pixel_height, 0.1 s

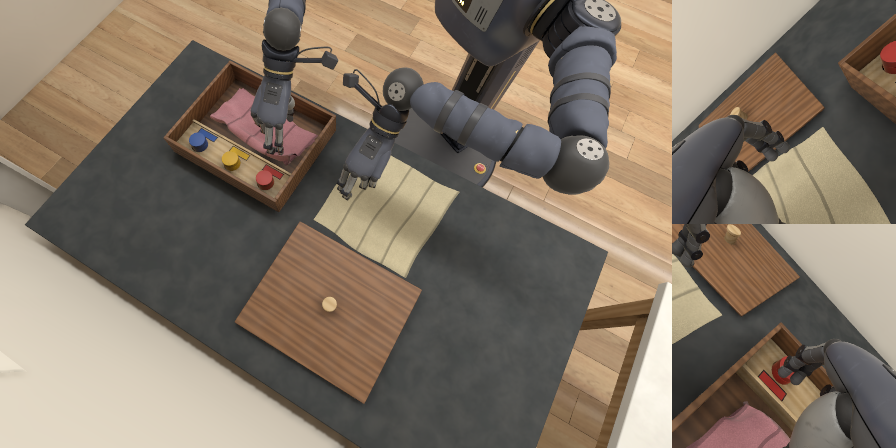R -116 759 478, 0 100 0, -30 0 -95, 74, tips 15 2 124, 24 91 126, 6 92 125, -10 40 66, -21 39 60. L 52 761 369, 0 100 -1, 57 1 82, 75, tips 15 -2 124, 24 -92 125, 6 -92 125, -10 -40 66, -21 -39 59. Base. Camera 870, 1 95 32, 100 -1 0

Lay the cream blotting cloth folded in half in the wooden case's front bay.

R302142110500500500501t500500500i500500500m500500500r500500500l500500500 L377187109500499499500t501500500i500499500m500500500r500500500l501500500 B500500500
